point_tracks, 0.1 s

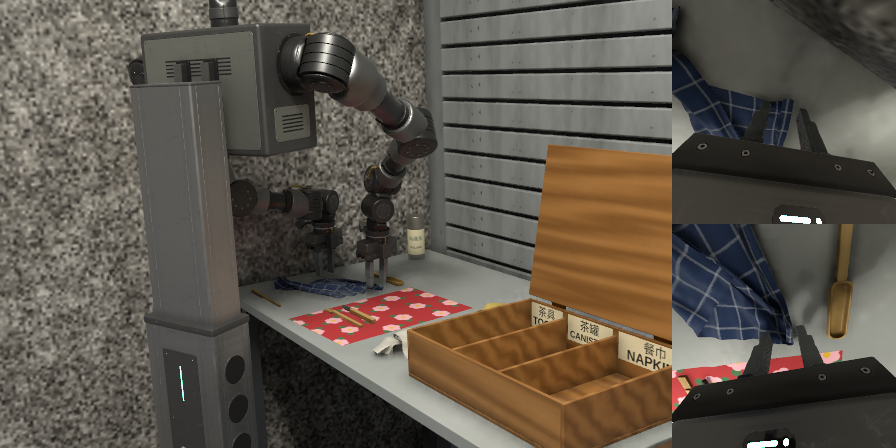R 112 157 2178, 0 96 28, 79 -17 58, 35. L -31 137 2316, 3 97 23, 72 -18 67, 38. Base. Camera 639, -6 -98 -21
0: (376.0, 238.1, 2.145)
1: (367.7, 281.3, 2.162)
2: (382.8, 277.2, 2.194)
10: (323.0, 229.8, 2.288)
11: (331.4, 266.9, 2.336)
12: (317.3, 271.3, 2.297)
base: (0.000, 0.000, 0.000)

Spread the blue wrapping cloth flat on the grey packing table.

0: (376.1, 241.3, 2.147)
1: (367.8, 284.4, 2.164)
2: (382.8, 280.2, 2.196)
10: (323.6, 233.0, 2.290)
11: (332.1, 270.0, 2.337)
12: (318.0, 274.4, 2.298)
